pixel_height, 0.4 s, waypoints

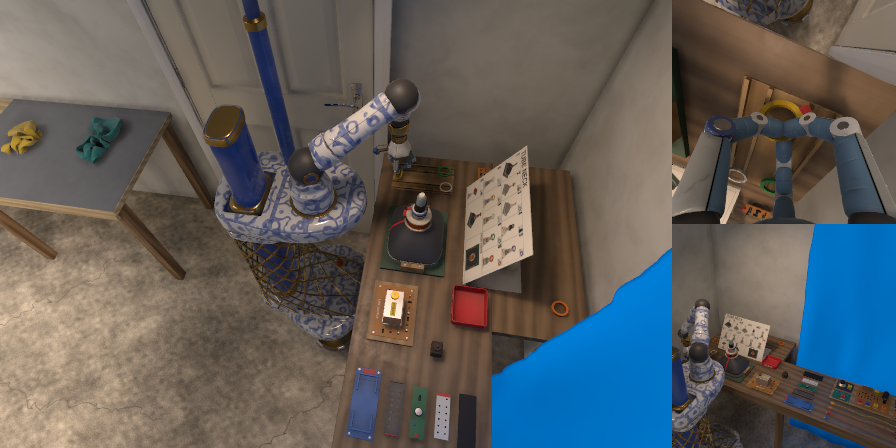R 148 1323 1085, 4 99 -16, 35 14 92, 5, tips 0 -8 133, 6 4 133, -15 8 132. Base. Camera 1366, -7 84 53, 100 8 0

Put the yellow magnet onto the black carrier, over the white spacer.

R398167050501499501495t500506496i491495494m508496496 B500500500
